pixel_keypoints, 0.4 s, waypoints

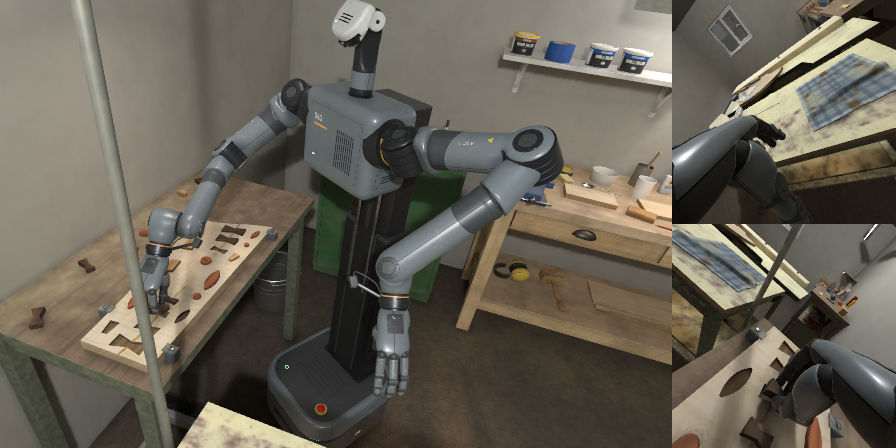R -468 214 1107, -10 83 54, -21 52 -83, 10, tips 17 33 123, 25 60 124, 6 58 124, -14 43 56. L 95 310 910, -11 84 54, -4 -54 84, 96, tips 17 13 122, 29 -106 123, 6 -107 125, -18 -107 121. Base. Camera 1725, 11 -83 -54

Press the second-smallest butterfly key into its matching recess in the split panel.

R318567503325617496321624504t501510497i500495498m500495498r500500500 L552654500 B500500500
